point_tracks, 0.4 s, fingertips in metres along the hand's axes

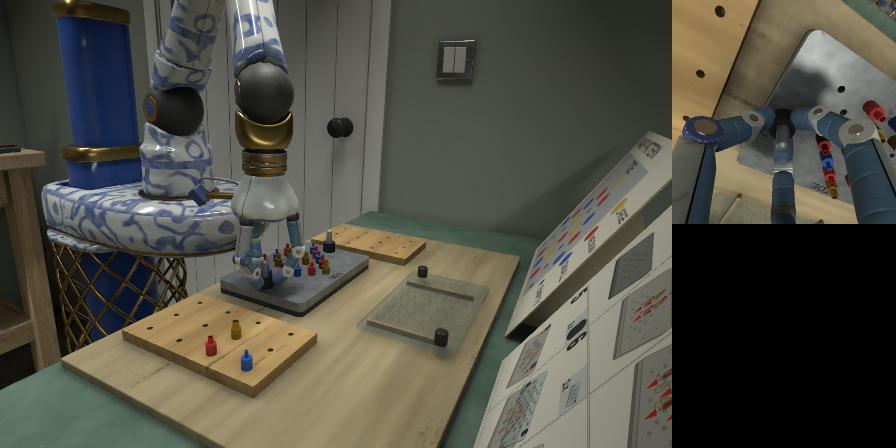R -102 73 625, -4 96 29, 49 -23 84, 16, tips 0 -17 146, 13 7 146, -14 7 146. Base. Camera 301, 3 -96 -28
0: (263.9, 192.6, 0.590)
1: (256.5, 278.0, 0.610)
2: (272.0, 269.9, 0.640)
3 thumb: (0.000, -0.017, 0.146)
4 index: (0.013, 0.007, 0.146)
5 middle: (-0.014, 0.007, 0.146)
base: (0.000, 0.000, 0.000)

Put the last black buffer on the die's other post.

0: (263.9, 193.5, 0.591)
1: (254.9, 279.7, 0.607)
2: (273.5, 269.9, 0.643)
3 thumb: (0.000, -0.021, 0.146)
4 index: (0.016, 0.009, 0.146)
5 middle: (-0.017, 0.010, 0.146)
base: (0.000, 0.000, 0.001)
